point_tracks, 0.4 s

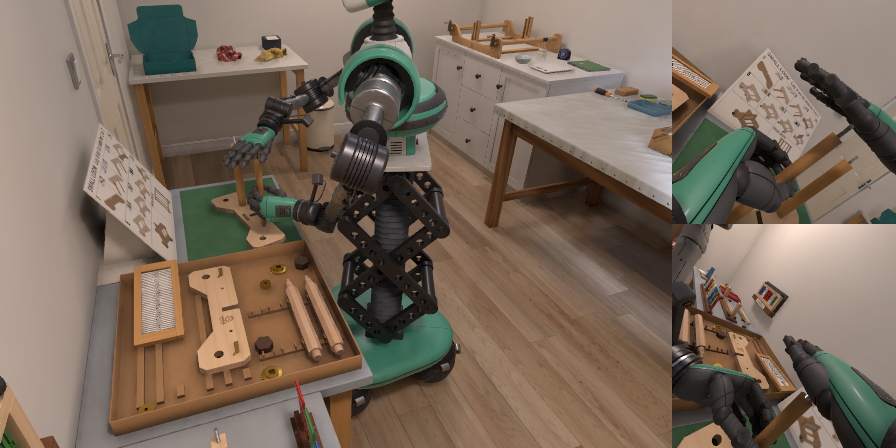R -211 -125 1231, -16 98 11, -32 5 -95, 29, tips 56 104 74, 27 143 97, 5 153 102, -18 145 98, -39 121 88. L -205 -96 1279, -49 -46 74, 87 -22 44, 12, tips 15 -34 124, 21 -60 126, 3 -61 125, -12 -60 121, -28 -58 109. Base. Camera 750, 0 -84 -54
0: (261.3, 129.5, 1.218)
1: (258.9, 175.7, 1.254)
2: (250.0, 174.9, 1.208)
3: (0.056, 0.104, 0.074)
4: (0.027, 0.143, 0.097)
5: (0.005, 0.153, 0.102)
6: (-0.018, 0.145, 0.098)
7: (-0.039, 0.121, 0.088)
10: (277.3, 207.2, 1.191)
11: (265.2, 186.7, 1.286)
12: (254.2, 189.0, 1.272)
13: (0.015, -0.034, 0.124)
14: (0.021, -0.060, 0.126)
15: (0.003, -0.061, 0.125)
16: (-0.012, -0.060, 0.121)
17: (-0.028, -0.058, 0.109)
base: (0.000, 0.000, 0.000)

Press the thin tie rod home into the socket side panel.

0: (261.5, 133.3, 1.223)
1: (259.2, 179.3, 1.260)
2: (250.3, 178.6, 1.213)
6: (-0.018, 0.144, 0.097)
7: (-0.040, 0.123, 0.085)
10: (277.3, 207.3, 1.191)
11: (263.2, 187.3, 1.284)
12: (256.2, 188.7, 1.275)
13: (0.015, -0.058, 0.115)
14: (0.020, -0.045, 0.120)
15: (0.004, -0.056, 0.123)
16: (-0.012, -0.056, 0.120)
